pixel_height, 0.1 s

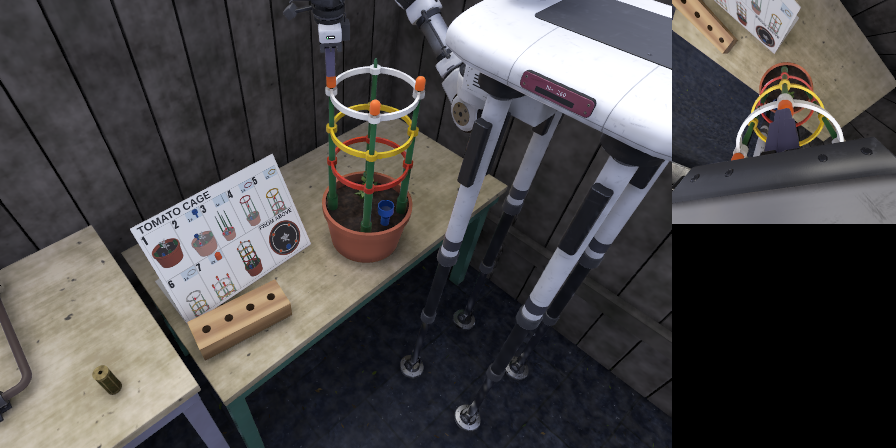R -15 551 982, 2 100 0, -7 0 100, 0. Base. Camera 1153, 0 74 67, 100 0 0

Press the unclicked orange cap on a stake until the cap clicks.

R329063618500500499500 B500500500
